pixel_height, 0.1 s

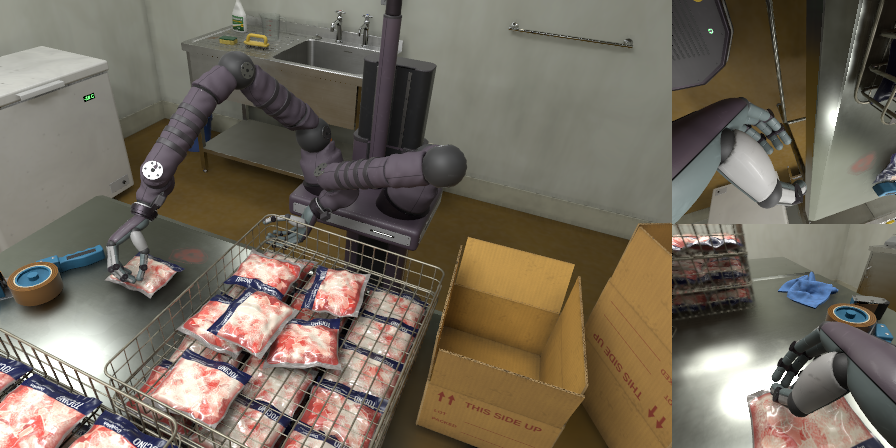R -448 798 852, 28 80 -53, -86 -3 -50, 0, tips 15 37 139, 21 52 140, 4 52 140, -12 51 136, -28 54 121. L -155 827 1097, -99 9 -9, -8 -100 -1, 52, tips 15 -9 139, 21 -76 140, 4 -76 140, -12 -76 136, -28 -79 121. Camera 846, 3 58 81, 100 -5 0

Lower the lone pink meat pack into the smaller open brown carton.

R137278040500500500499t500506499i500498499m500500499r500498500l500497500 L259228019499500499501t500500500i500500500m500500500r500500500l500500500
